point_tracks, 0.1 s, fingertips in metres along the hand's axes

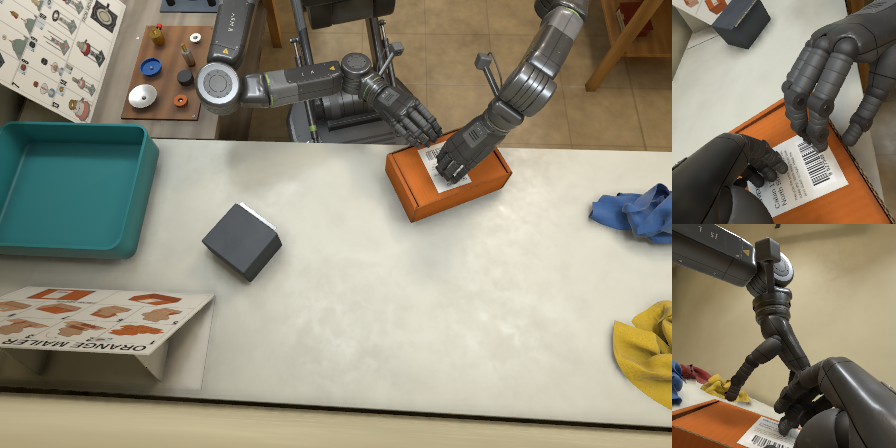R 208 -198 982, 70 65 29, 16 26 -95, 30, tips 15 24 124, 21 69 125, 4 70 125, -13 70 122, -28 72 109. L 269 -144 962, 22 22 95, 86 -50 -9, 70, tips 15 -5 125, 21 -90 125, 4 -89 125, -12 -90 121, -27 -92 108. Base. Camera 1709, -4 -38 -93
0: (393.9, 91.6, 0.946)
1: (426.6, 131.2, 1.005)
2: (435.0, 132.8, 0.958)
3 thumb: (0.015, 0.024, 0.124)
4 index: (0.021, 0.069, 0.125)
5 middle: (0.004, 0.070, 0.125)
6 ring: (-0.013, 0.070, 0.122)
7 little: (-0.028, 0.072, 0.109)
10: (464.0, 132.1, 0.848)
11: (480.1, 144.4, 0.958)
12: (442.6, 165.9, 0.966)
13 thumb: (0.015, -0.005, 0.125)
14 index: (0.021, -0.090, 0.125)
15 middle: (0.004, -0.089, 0.125)
16 ring: (-0.012, -0.090, 0.121)
17 little: (-0.027, -0.092, 0.108)
base: (0.000, 0.000, 0.000)

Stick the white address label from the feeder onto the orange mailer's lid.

0: (389.5, 88.0, 0.943)
1: (416.0, 131.7, 1.010)
2: (425.1, 134.2, 0.962)
10: (462.3, 136.0, 0.857)
11: (481.1, 145.3, 0.965)
12: (440.4, 169.0, 0.976)
14 index: (0.021, -0.090, 0.126)
15 middle: (0.003, -0.107, 0.125)
16 ring: (-0.012, -0.089, 0.121)
17 little: (-0.027, -0.092, 0.109)
